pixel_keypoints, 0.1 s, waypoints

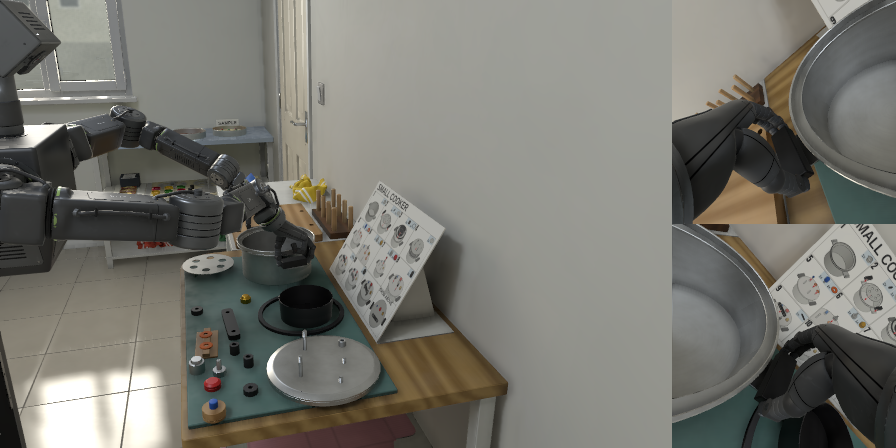R -106 89 1351, 0 95 33, 91 -13 39, 59, tips 13 4 104, 20 75 105, 6 75 105, -8 33 52, -17 33 47. L -216 12 1573, -1 95 32, -90 13 -41, 59, tips 13 -5 104, 20 -76 105, 5 -76 105, -8 -34 52, -18 -33 48. Base. Camera 624, 0 -94 -33

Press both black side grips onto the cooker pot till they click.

R455482499445554502468547497t501520499i499490500m500491499r500500497l500500497 L424443499415504501436500497t501481499i499512500m500509499r500500497l500500497 B500500500
